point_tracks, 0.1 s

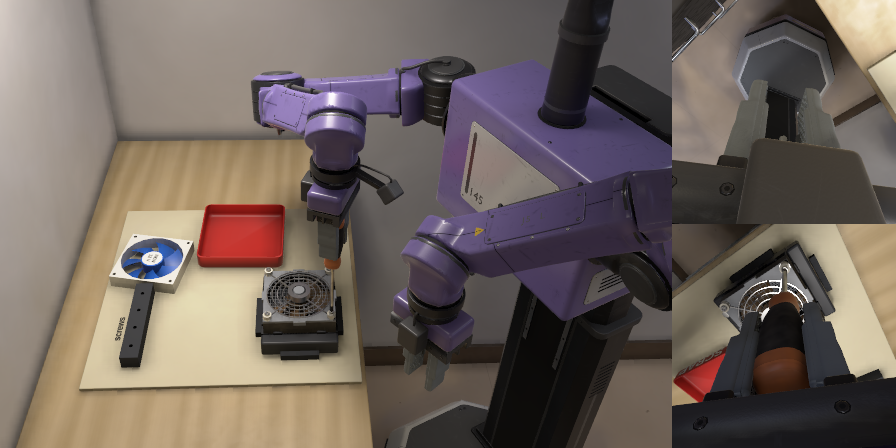R -4 28 1092, -2 76 64, -33 60 -73, 30. L 118 195 967, -2 77 64, -68 -48 56, 27. Camera 948, 2 -77 -64
0: (333.7, 177.5, 1.014)
1: (337.6, 231.6, 1.110)
2: (326.5, 252.2, 1.074)
10: (432.7, 307.0, 0.890)
11: (410.4, 359.4, 0.980)
12: (436.4, 380.1, 0.954)

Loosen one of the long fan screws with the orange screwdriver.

0: (333.5, 174.7, 1.011)
1: (335.7, 231.3, 1.103)
2: (329.1, 248.3, 1.073)
10: (432.8, 307.0, 0.890)
11: (410.4, 359.4, 0.980)
12: (436.4, 380.1, 0.954)
